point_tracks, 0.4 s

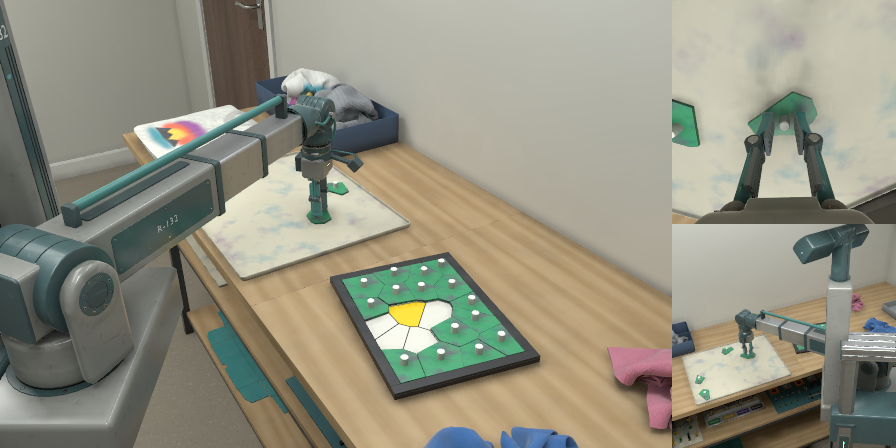R -38 -40 1501, 3 87 50, -32 48 -81, 24. Base. Camera 743, -3 -87 -50
0: (316.0, 157.9, 1.441)
1: (321.6, 201.2, 1.519)
2: (315.0, 210.0, 1.483)
base: (0.000, 0.000, 0.000)

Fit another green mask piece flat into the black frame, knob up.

0: (316.0, 158.0, 1.441)
1: (319.9, 203.5, 1.509)
2: (316.8, 207.7, 1.492)
